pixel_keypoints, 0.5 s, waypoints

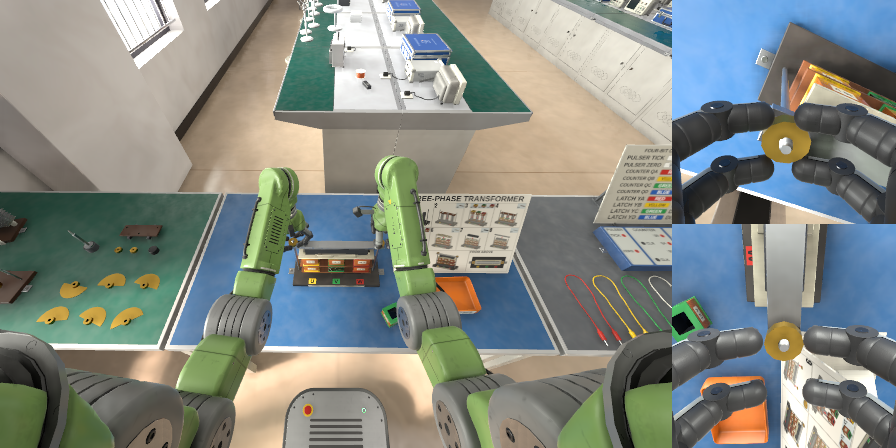R 135 43 765, 0 61 79, -3 -79 61, 22, tips 18 -19 130, 18 19 131, -18 19 131, -18 -19 131. L -135 62 793, 0 61 79, 93 -29 23, 10, tips 18 13 131, 18 -14 131, -18 -14 131, -18 13 131. Base. Head 0 52. Camera 1674, 0 -61 -79

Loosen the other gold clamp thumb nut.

R547492534542534534542521526t500506500i500495500m500495500r500505500 L451492500459527498453529501t500499500i500506499m500506498r500494499 B500500500
